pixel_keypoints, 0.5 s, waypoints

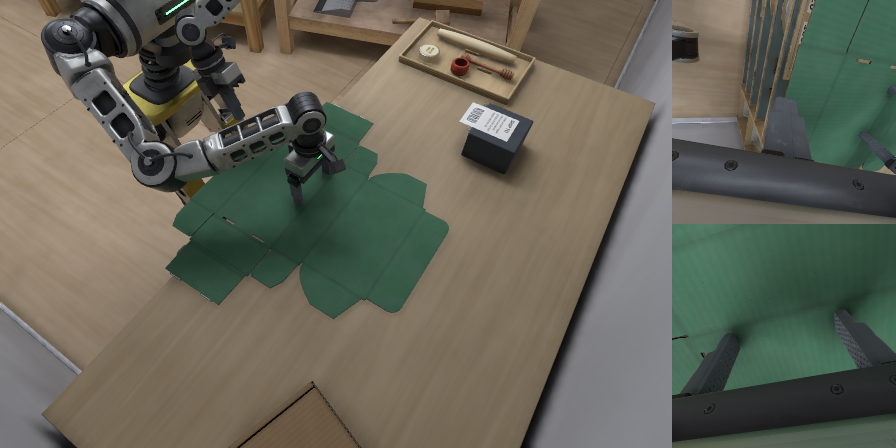R -52 -89 987, 1 55 84, -57 69 -44, 96. L -229 -258 1036, 32 67 67, 78 22 -59, 0. Base. Camera 1696, 0 -54 -84

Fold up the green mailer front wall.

R474391510492420510460472507 L379282529408349523402348523 B500500500
